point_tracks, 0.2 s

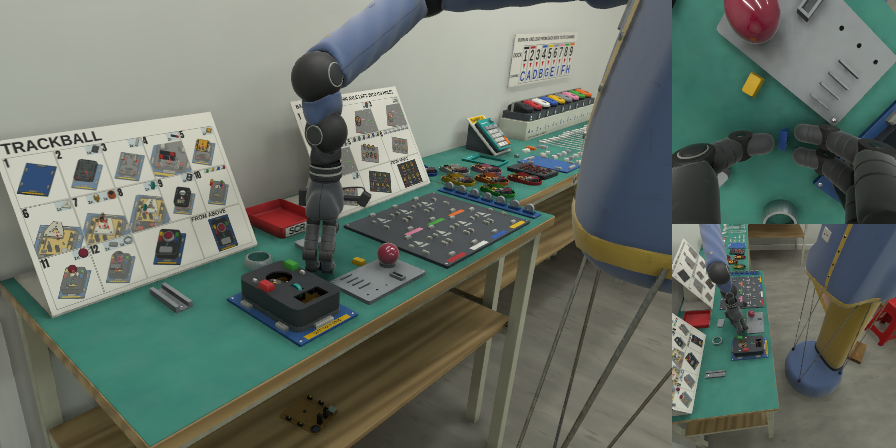R -23 79 1068, -2 93 38, -16 37 -91, 22, tips 0 -23 158, 15 21 160, -15 21 160. Camera 483, 3 -92 -38
0: (324.1, 206.2, 1.022)
1: (325.2, 258.8, 1.087)
2: (321.4, 268.1, 1.049)
3: (0.000, -0.023, 0.158)
4: (0.015, 0.021, 0.160)
5: (-0.015, 0.021, 0.160)

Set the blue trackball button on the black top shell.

0: (323.6, 207.3, 1.018)
1: (324.8, 260.1, 1.082)
2: (320.8, 269.4, 1.044)
4: (0.015, 0.022, 0.161)
5: (-0.015, 0.022, 0.160)
